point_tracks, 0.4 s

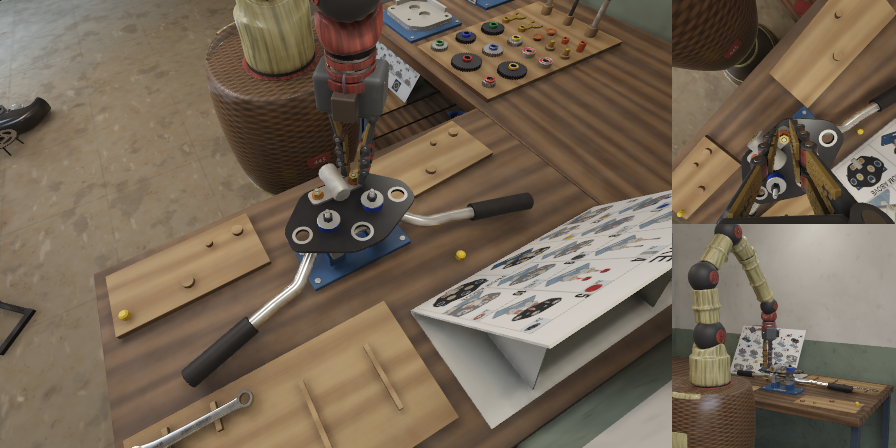R 31 -97 592, 7 57 82, 97 17 -20, 18. Camera 1422, -7 -57 -82
0: (351.2, 104.4, 0.494)
1: (342.4, 163.4, 0.596)
2: (364.6, 166.5, 0.588)

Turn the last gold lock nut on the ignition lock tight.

0: (351.1, 104.7, 0.493)
1: (345.2, 164.2, 0.594)
2: (361.7, 166.1, 0.589)
